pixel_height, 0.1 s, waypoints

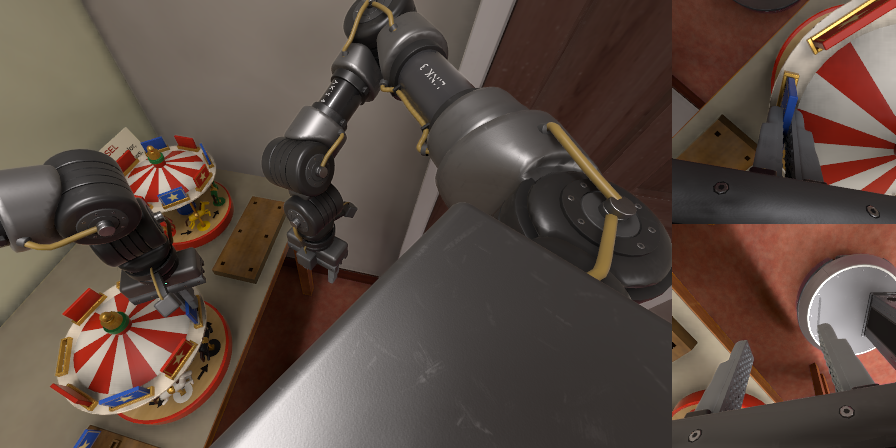R -36 578 314, 0 100 0, 84 0 -54, 57. L -274 534 220, 2 100 -6, -93 0 -36, 5. Base. Camera 760, 0 80 60, 100 0 0

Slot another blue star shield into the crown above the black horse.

R319268182 L188301220500501500495 B500500500
